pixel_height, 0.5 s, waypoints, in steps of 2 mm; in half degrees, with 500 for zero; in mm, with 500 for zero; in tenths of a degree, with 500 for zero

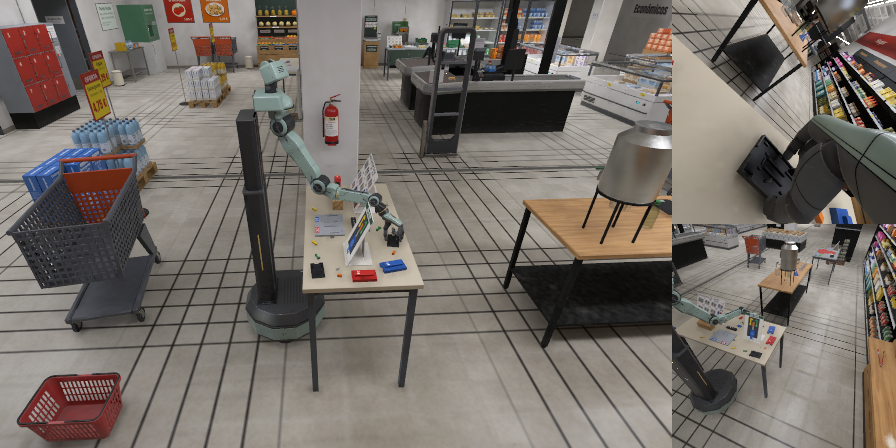R 337 1252 1882, -5 95 -31, 99 0 -15, 42, tips 19 13 149, 19 96 150, 8 52 82, -13 49 73. Base. Camera 2133, 0 52 85, 100 0 0

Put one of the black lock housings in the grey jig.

R393237442500500500485t500514499i501486499m500500494r500502495
